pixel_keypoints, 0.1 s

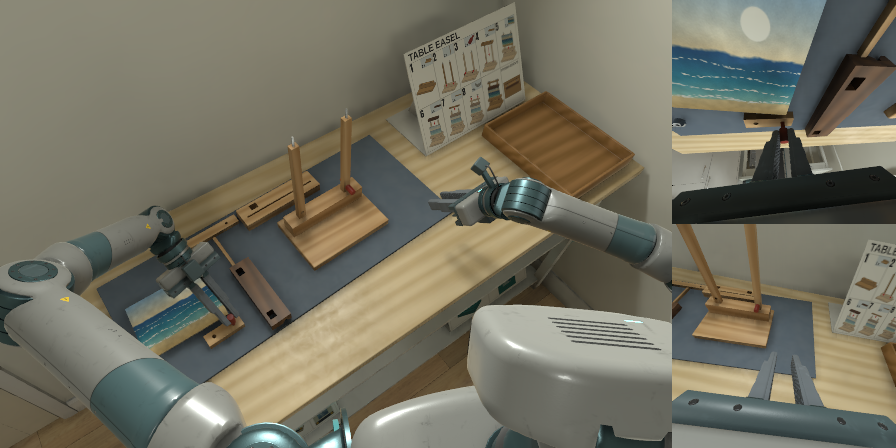R 241 -54 1116, -41 -5 91, 80 -50 33, 26. L -239 206 1077, 55 78 31, 65 -63 42, 15. Base. Camera 1061, -1 -57 -82

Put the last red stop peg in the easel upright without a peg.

R637464500 L359576498396631495389640501 B500500500
